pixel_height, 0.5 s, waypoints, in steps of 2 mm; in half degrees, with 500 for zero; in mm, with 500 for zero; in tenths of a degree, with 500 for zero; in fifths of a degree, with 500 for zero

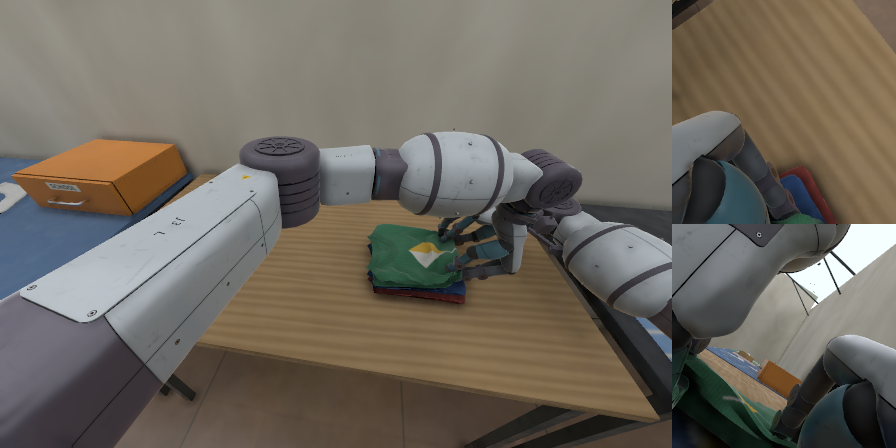R 306 459 490, -68 73 10, -72 -68 11, 4, tips 21 39 153, 31 64 155, 6 64 155. L 289 455 364, -68 73 8, -72 -68 10, 3, tips 19 -38 154, 29 -60 154, 6 -63 154. Base. Head 8 40. Camera 1335, 0 64 77, 100 0 0

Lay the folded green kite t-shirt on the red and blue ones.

R448237437500500499496t504532488i497477490m500489494 L460274438500500500497t506467488i500520492m501509495 B500500500 E503500
